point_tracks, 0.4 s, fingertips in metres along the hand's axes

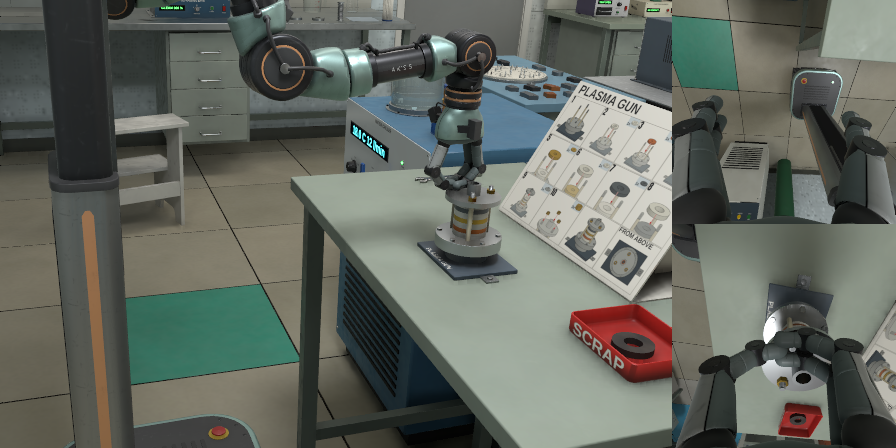R 200 -58 1334, -5 93 37, 85 -15 50, 0, tips 0 -5 127, 12 -1 126, -12 -2 127. L -178 -344 1724, -5 93 37, 33 36 -87, 126, tips 0 75 145, 12 -74 147, -12 -74 147. Base. Camera 554, 4 -93 -37
0: (459.3, 121.0, 1.289)
1: (447.3, 190.2, 1.329)
2: (456.4, 188.6, 1.339)
3 thumb: (0.000, -0.005, 0.127)
4 index: (0.012, -0.001, 0.126)
5 middle: (-0.012, -0.002, 0.127)
10: (255.1, 11.9, 1.679)
11: (263.0, 74.1, 1.660)
12: (247.0, 61.6, 1.787)
13 thumb: (0.000, 0.075, 0.145)
14 index: (0.012, -0.074, 0.147)
15 middle: (-0.012, -0.074, 0.147)
base: (0.000, 0.000, 0.000)

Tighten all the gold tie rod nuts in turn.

0: (467.7, 100.8, 1.275)
1: (452.9, 171.7, 1.312)
2: (467.0, 169.5, 1.327)
3 thumb: (0.000, -0.016, 0.129)
4 index: (0.012, 0.014, 0.130)
5 middle: (-0.012, 0.014, 0.130)
10: (256.7, 12.3, 1.681)
11: (264.5, 74.4, 1.662)
12: (248.4, 62.0, 1.789)
